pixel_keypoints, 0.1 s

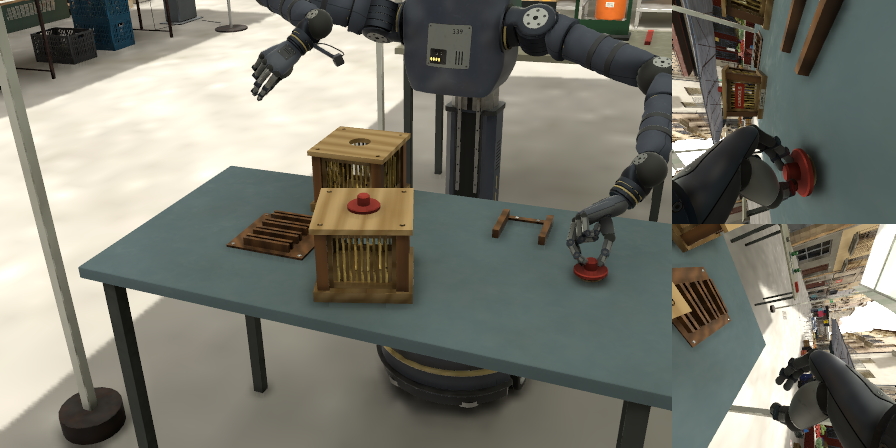R -186 -332 1809, -58 65 49, -37 33 -87, 24, tips 15 27 125, 24 67 126, 7 66 125, -10 40 66, -21 39 60. L 525 72 1485, -13 97 -22, 97 7 -25, 18, tips 15 -27 125, 24 -61 126, 6 -59 125, -10 -40 63, -21 -40 57. Base. Camera 783, -5 -90 -44

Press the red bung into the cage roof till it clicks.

R452248500i500500500m500500500r500500500l500500500 L745450500749533501737532499t501487497i499508497m500506497r500500497l501499498 B500500500
